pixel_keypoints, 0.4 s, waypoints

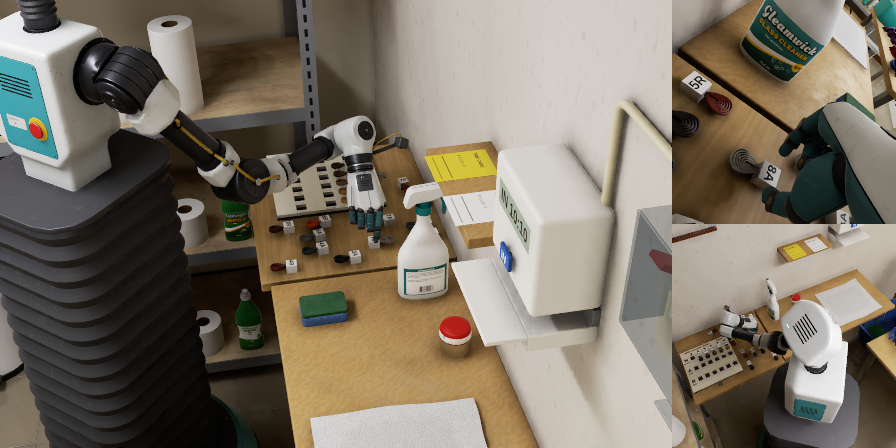R 85 15 2087, 5 83 55, 15 54 -83, 21, tips 15 22 124, 15 72 125, 6 43 74, -10 40 65, -21 39 59. Base. Camera 2092, -5 -81 -58

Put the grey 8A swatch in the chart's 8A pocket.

R535451506536512504538524507t500504500i500491500m500500499r500500500l500500499 B500500500
